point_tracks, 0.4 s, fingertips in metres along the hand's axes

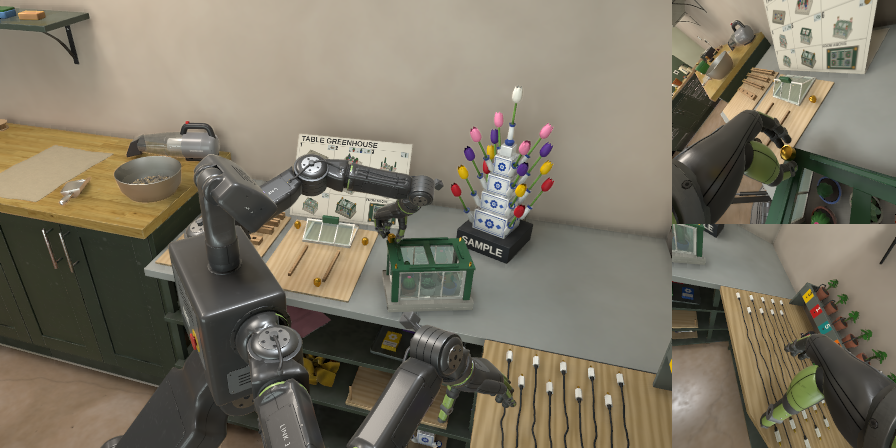R 242 326 1005, 1 85 53, 89 -24 38, 96, tips 15 -12 123, 21 106 124, 4 106 125, -13 107 122, -28 104 102. L 164 35 1636, 2 85 53, 71 36 -60, 28, tips 15 -26 125, 24 -68 125, 6 -69 125, -10 -40 66, -22 -39 59. Base. Camera 1065, -1 -85 -53
0: (477.2, 355.3, 0.942)
1: (442.6, 415.4, 0.984)
2: (494.1, 391.9, 1.027)
3 thumb: (0.015, -0.012, 0.123)
4 index: (0.021, 0.106, 0.124)
5 middle: (0.004, 0.106, 0.125)
6 ring: (-0.013, 0.107, 0.122)
7 little: (-0.028, 0.104, 0.102)
10: (392.4, 199.2, 1.573)
11: (397.1, 237.9, 1.621)
12: (384.5, 231.7, 1.650)
13 thumb: (0.015, -0.026, 0.125)
14 index: (0.024, -0.068, 0.125)
15 middle: (0.006, -0.069, 0.125)
16 ring: (-0.010, -0.040, 0.066)
17 little: (-0.022, -0.039, 0.059)
base: (0.000, 0.000, 0.000)

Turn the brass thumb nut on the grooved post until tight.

0: (476.9, 355.1, 0.943)
1: (442.3, 415.1, 0.984)
2: (493.8, 391.6, 1.028)
10: (392.1, 199.8, 1.573)
11: (397.3, 238.2, 1.624)
12: (383.8, 232.5, 1.650)
13 thumb: (0.015, -0.026, 0.124)
15 middle: (0.006, -0.068, 0.125)
16 ring: (-0.010, -0.040, 0.065)
